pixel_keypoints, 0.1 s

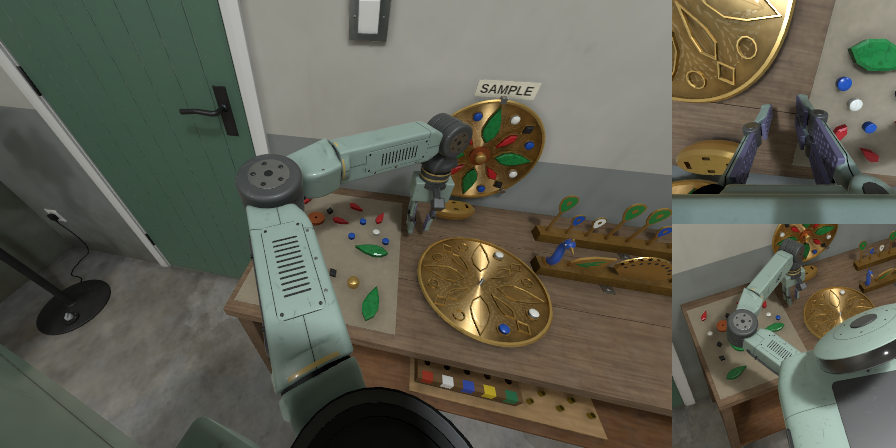R 221 -1 677, 0 71 70, -100 -5 5, 30. Base. Camera 1306, 0 -72 -70

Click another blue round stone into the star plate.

R571436522572492519553490519 B500500500
